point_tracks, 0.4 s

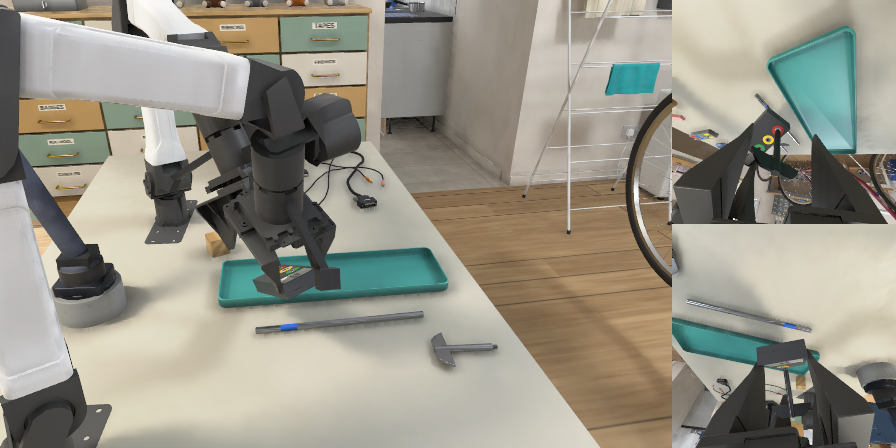R -50 67 657, -7 65 76, -83 39 -41, 54. L -136 13 766, 40 91 14, 48 -34 81, 75. Camera 477, 0 -89 -46
0: (297.8, 213.1, 0.566)
1: (320.2, 262.8, 0.672)
2: (271.1, 287.4, 0.642)
10: (209.9, 157.6, 0.749)
11: (263.3, 220.9, 0.804)
12: (223.7, 243.2, 0.728)

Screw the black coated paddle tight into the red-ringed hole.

0: (297.6, 213.1, 0.566)
1: (317.0, 264.4, 0.670)
2: (274.7, 285.7, 0.644)
10: (200.8, 159.8, 0.717)
11: (237.0, 235.6, 0.754)
12: (237.2, 238.3, 0.713)
